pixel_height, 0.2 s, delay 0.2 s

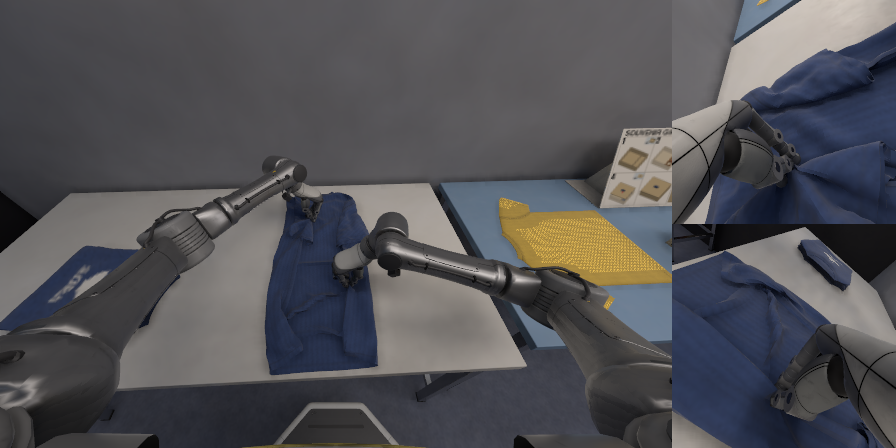R 36 625 352, 5 100 0, -100 5 -3, 0, tips 17 42 135, 20 56 136, 6 53 135, -11 51 131. L -96 613 622, -13 99 -5, -92 -14 -37, 0, tips 20 -56 131, 29 -59 137, 5 -41 129, -11 -52 131. Base. Head 0 46. Camera 645, 0 72 69, 100 0 0

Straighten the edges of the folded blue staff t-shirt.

R346281026t502525490i501483493m499494497r500500500 L310216032t503474484i489528486m499501499 E500500
